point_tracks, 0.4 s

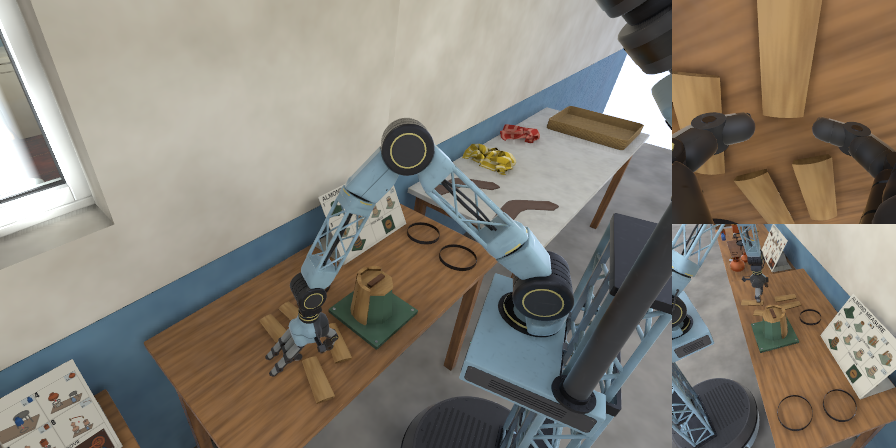R -80 404 1271, -2 80 59, -93 21 -31, 51, tips 0 -38 161, 30 124 157, 0 36 163, -30 121 160. Base. Camera 1130, 2 -81 -59
0: (308.4, 327.7, 1.199)
1: (320.1, 349.3, 1.282)
2: (298.4, 356.5, 1.260)
3: (0.000, -0.038, 0.161)
4: (0.030, 0.124, 0.157)
5: (0.000, 0.036, 0.163)
6: (-0.030, 0.121, 0.160)
base: (0.000, 0.000, 0.000)

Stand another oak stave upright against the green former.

0: (308.6, 332.8, 1.214)
1: (320.1, 353.9, 1.296)
2: (298.6, 361.0, 1.274)
4: (0.030, 0.125, 0.157)
5: (0.000, 0.037, 0.163)
6: (-0.030, 0.126, 0.156)
